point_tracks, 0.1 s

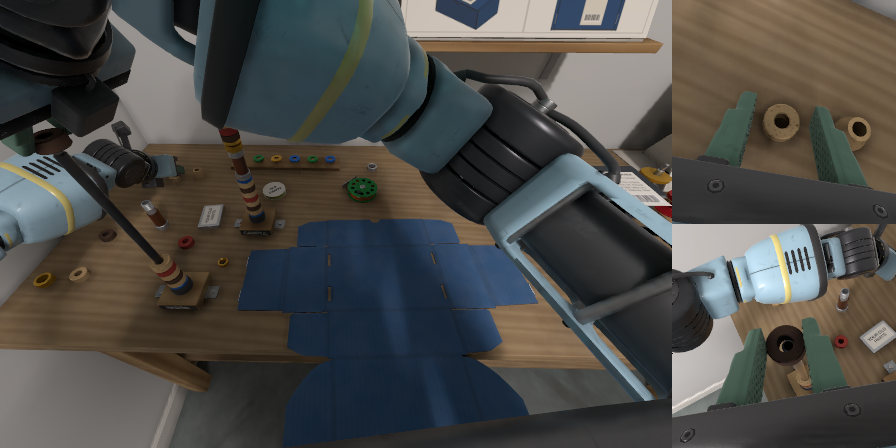R -277 -88 242, -72 24 66, 33 -71 62, 29. L -443 -141 690, -13 -14 98, 98 -14 12, 43. Base. Head -6 49. Camera 1258, 0 -66 -75
0: (32.5, 38.7, 0.164)
1: (10.4, 142.8, 0.227)
2: (64.8, 117.1, 0.258)
10: (142.1, 166.6, 0.572)
11: (181.5, 168.7, 0.694)
12: (156.4, 171.4, 0.686)
base: (0.000, 0.000, 0.000)
head: (-0.101, 0.851)

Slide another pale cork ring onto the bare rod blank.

0: (44.2, 60.7, 0.173)
1: (21.6, 152.9, 0.238)
2: (69.0, 128.8, 0.266)
10: (146.1, 170.7, 0.584)
11: (184.0, 172.0, 0.706)
12: (159.4, 174.6, 0.698)
head: (-0.101, 0.849)
